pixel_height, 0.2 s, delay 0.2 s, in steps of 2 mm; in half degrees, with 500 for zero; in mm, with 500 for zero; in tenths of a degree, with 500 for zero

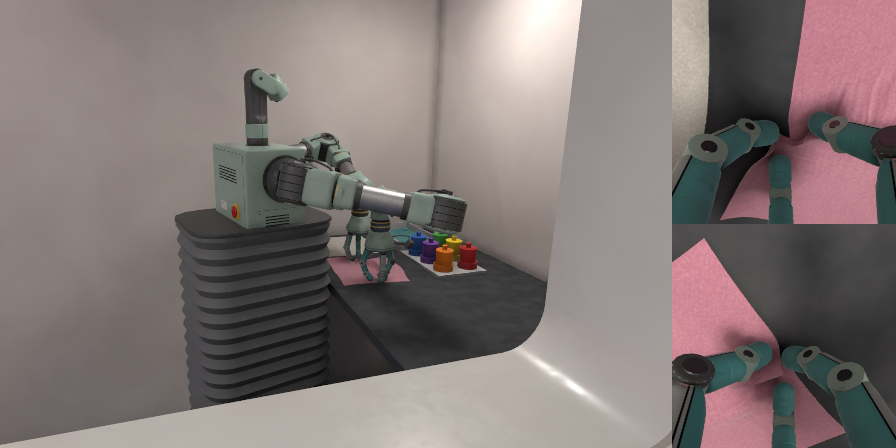R 135 499 1341, 1 100 -2, -78 0 -62, 19, tips 0 -19 147, 7 3 149, -23 13 147. L 83 501 1551, 0 100 1, 89 1 -46, 28, tips 0 29 147, 11 -7 147, -18 -14 147. Base. Camera 1396, 0 24 97, 100 -1 0

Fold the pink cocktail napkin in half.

R378278445501500501481t500519491i476488482m522488489 L358257444500500500484t500501500i493504499m498503500 B500500500
